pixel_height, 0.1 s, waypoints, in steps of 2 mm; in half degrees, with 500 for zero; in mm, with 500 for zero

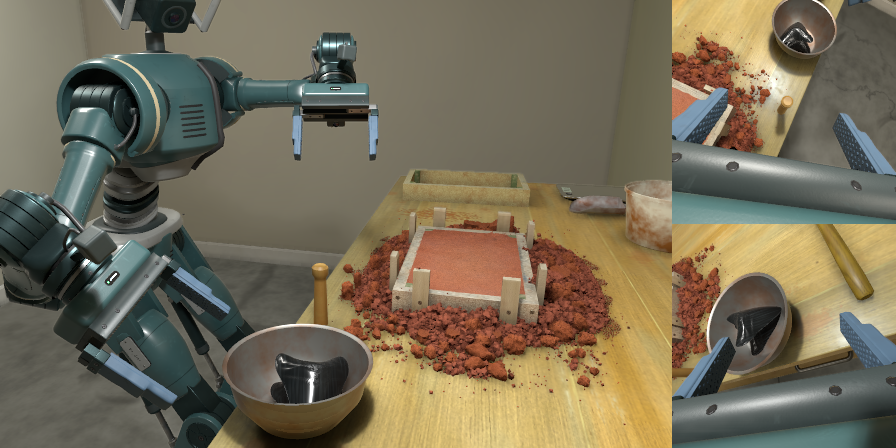R -151 293 500, 77 63 -1, -28 32 -90, 110. L -2 150 872, -1 75 -66, -100 0 2, 110. Camera 1240, 0 30 95, 100 0 0

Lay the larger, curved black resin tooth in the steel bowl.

done
